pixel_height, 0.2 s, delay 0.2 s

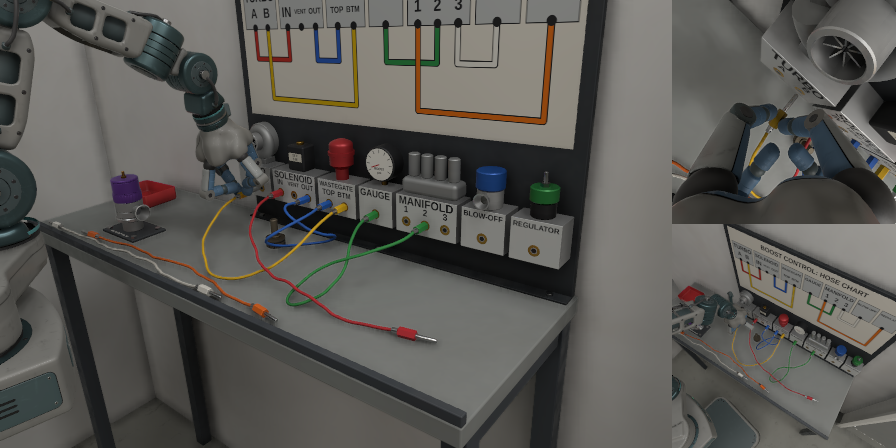R -198 337 1073, 22 93 30, 72 6 -69, 27, tips 0 -26 162, 2 0 152, 0 20 124, -21 0 124. Base. Camera 431, -2 36 93, 100 5 0

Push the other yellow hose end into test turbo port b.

R250188095503499498485t500508497i499500500m500501501r500500500 B500500500
